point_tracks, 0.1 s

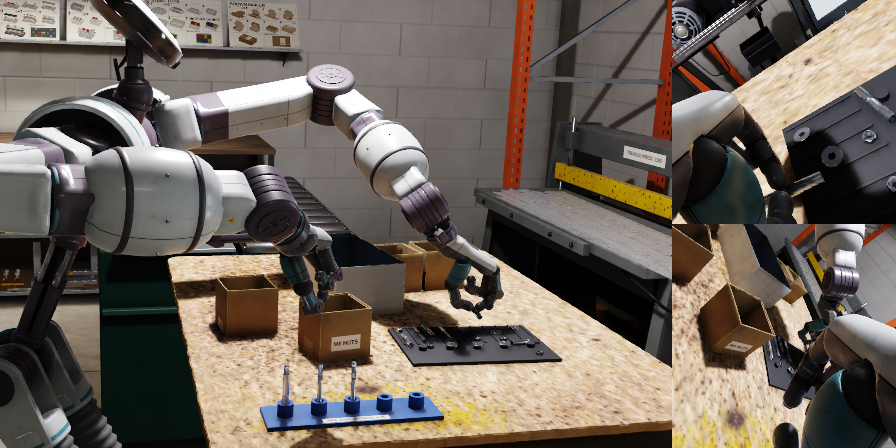R -19 131 1425, 30 90 30, 28 -39 88, 7, tips 24 39 133, 26 77 135, 8 54 93. L 291 185 1897, -4 98 21, -97 2 -26, 0, tips 24 -45 133, 27 -70 135, 8 -56 80. Base. Camera 615, 4 -98 -21
0: (299.5, 237.2, 1.389)
1: (320.7, 308.6, 1.413)
2: (325.5, 300.9, 1.436)
3: (0.024, 0.039, 0.133)
4: (0.026, 0.077, 0.135)
5: (0.008, 0.054, 0.093)
10: (476.0, 255.4, 1.871)
11: (467.5, 310.2, 1.894)
12: (476.2, 309.8, 1.899)
13: (0.024, -0.045, 0.133)
14: (0.027, -0.070, 0.135)
15: (0.008, -0.056, 0.080)
base: (0.000, 0.000, 0.000)

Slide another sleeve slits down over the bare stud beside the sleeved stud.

0: (318.7, 216.5, 1.403)
1: (347.4, 283.3, 1.435)
2: (350.8, 274.7, 1.457)
10: (473.5, 236.0, 1.848)
11: (465.2, 292.3, 1.866)
12: (474.3, 292.2, 1.870)
13: (0.025, -0.048, 0.132)
14: (0.028, -0.068, 0.134)
